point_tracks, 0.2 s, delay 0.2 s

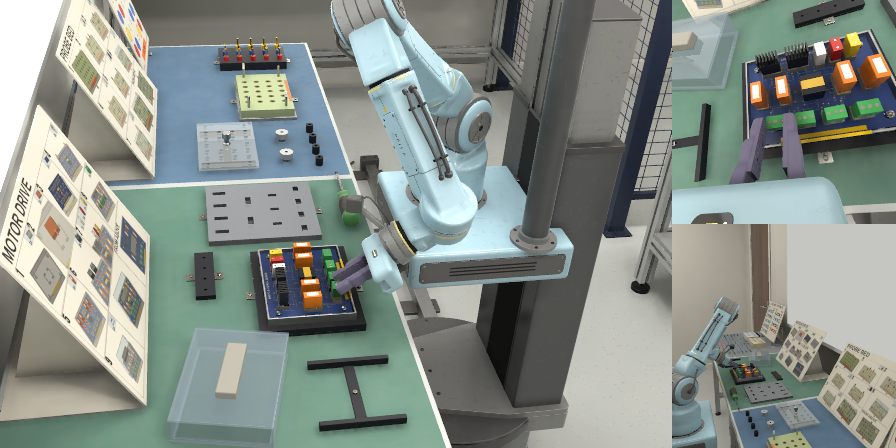R 9 83 1337, -83 53 18, -15 -53 83, 20. Base. Camera 852, 4 -84 -54
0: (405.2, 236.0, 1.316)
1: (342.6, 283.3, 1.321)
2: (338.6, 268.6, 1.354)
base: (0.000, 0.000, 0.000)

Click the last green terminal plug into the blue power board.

0: (404.6, 240.5, 1.320)
1: (341.4, 284.2, 1.334)
2: (339.4, 276.7, 1.351)
